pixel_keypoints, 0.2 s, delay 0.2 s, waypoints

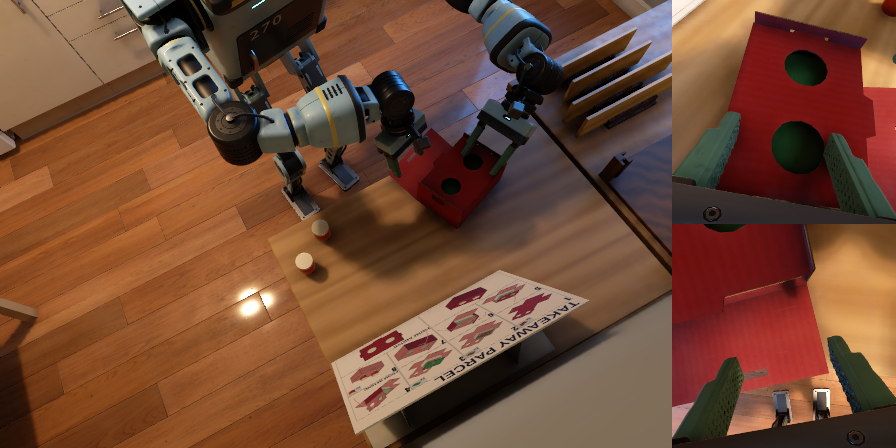R 165 -145 1092, 27 51 82, -69 70 -21, 67. L 321 -142 1052, -45 78 44, -72 -60 35, 67. Base. Camera 1038, -11 -39 -91

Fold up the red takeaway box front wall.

R541327576572367549549403549 L674333502626387502658421503 B501500500
